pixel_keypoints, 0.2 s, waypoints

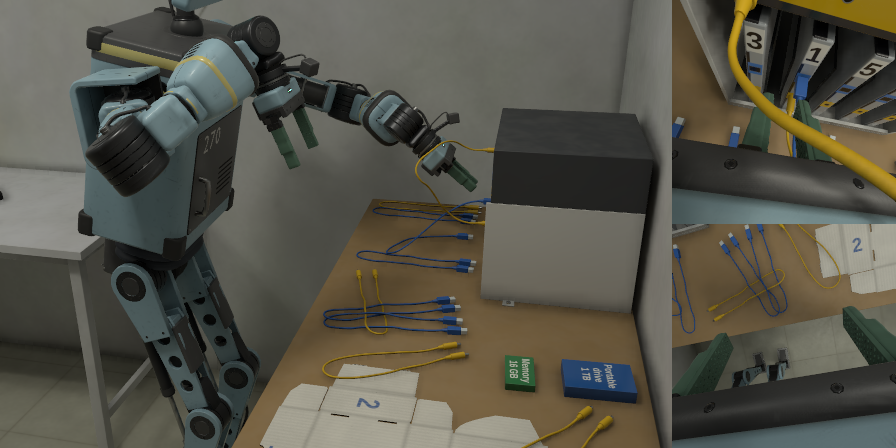R -60 -130 1388, 39 88 27, -24 38 -89, 110. L 310 -93 1798, 75 65 8, -24 38 -89, 22. Base. Camera 1632, -2 -92 -39

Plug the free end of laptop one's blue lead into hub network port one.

R438296500 L595380517631438518633429518 B500500500
